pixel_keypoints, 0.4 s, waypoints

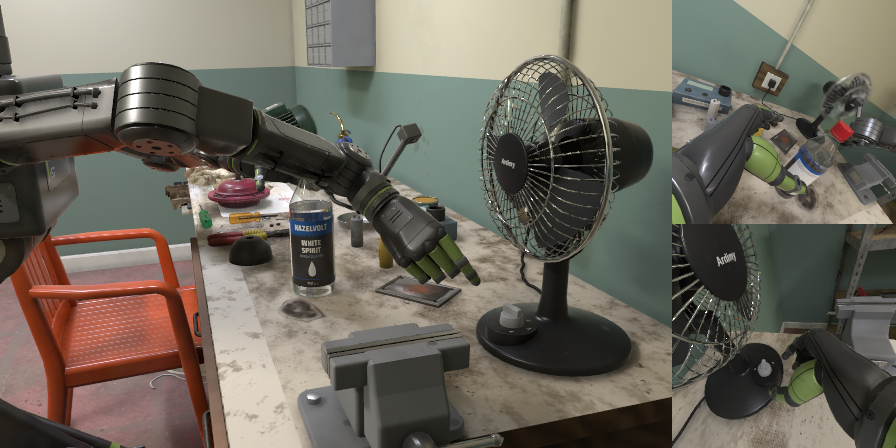R 177 64 828, 70 65 30, 16 26 -95, 29, tips 15 16 124, 15 77 125, 6 44 75, -10 40 66, -22 39 60. L -85 -82 1118, 37 55 -75, -93 23 -29, 96, tips 15 12 123, 21 -106 124, 4 -106 125, -12 -107 121, -28 -103 103. Camera 409, -3 -96 -28

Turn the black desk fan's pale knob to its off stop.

R596533506654599493667619486t500500500i500500500m500500499r500500500l501500499 L436389500425443500483424500t500500500i500499500m500499500r500500500l500499500
